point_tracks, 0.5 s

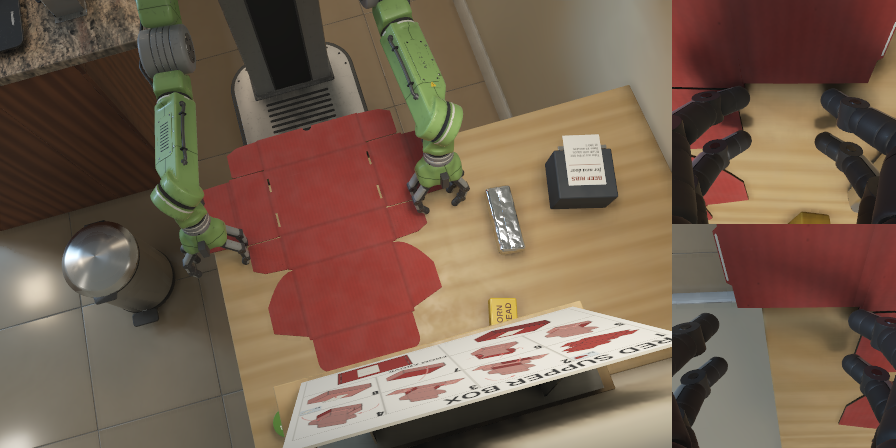R -255 78 1290, 15 52 84, 96 -26 -1, 90, tips 18 -53 147, 18 53 146, -18 53 147, -18 -53 147. L 225 -56 1291, 14 53 84, 96 -27 1, 49, tips 18 33 146, 18 -32 146, -18 -33 147, -18 33 147. Base. Camera 1253, -8 -29 -95
0: (200.8, 230.6, 1.189)
1: (195.4, 265.1, 1.290)
2: (243.4, 252.0, 1.290)
3: (0.018, -0.053, 0.147)
4: (0.018, 0.053, 0.146)
5: (-0.018, 0.053, 0.147)
6: (-0.018, -0.053, 0.147)
10: (437.2, 164.1, 1.191)
11: (451.9, 193.4, 1.292)
12: (421.9, 201.7, 1.291)
13: (0.018, 0.033, 0.146)
14: (0.018, -0.032, 0.146)
15: (-0.018, -0.033, 0.147)
16: (-0.018, 0.033, 0.147)
base: (0.000, 0.000, 0.000)

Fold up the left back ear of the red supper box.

0: (216.9, 213.9, 1.176)
1: (208.9, 244.9, 1.283)
2: (257.5, 231.6, 1.284)
3: (0.018, -0.053, 0.146)
4: (0.018, 0.053, 0.147)
5: (-0.018, 0.053, 0.146)
6: (-0.018, -0.053, 0.146)
10: (449.9, 162.3, 1.164)
11: (453.3, 191.9, 1.273)
12: (423.6, 200.8, 1.258)
13: (0.018, 0.034, 0.146)
14: (0.018, -0.034, 0.147)
